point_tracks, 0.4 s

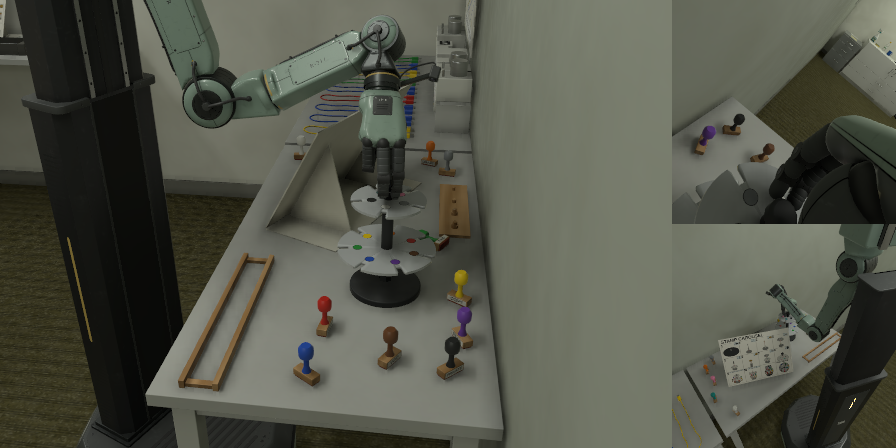R 96 -74 1196, 0 88 48, -7 47 -88, 33, tips 19 31 148, 31 82 150, 8 83 150, -13 50 68. Base. Camera 728, 0 -88 -47
0: (390.8, 119.3, 1.139)
1: (388.1, 176.3, 1.220)
2: (388.0, 188.5, 1.173)
3: (0.019, 0.031, 0.148)
4: (0.031, 0.082, 0.150)
5: (0.008, 0.083, 0.150)
6: (-0.013, 0.050, 0.068)
base: (0.000, 0.000, 0.000)

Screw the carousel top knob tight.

0: (390.5, 119.5, 1.139)
1: (383.6, 176.1, 1.220)
2: (391.6, 188.8, 1.173)
3: (0.020, 0.029, 0.149)
4: (0.031, 0.083, 0.150)
5: (0.008, 0.084, 0.150)
6: (-0.013, 0.048, 0.079)
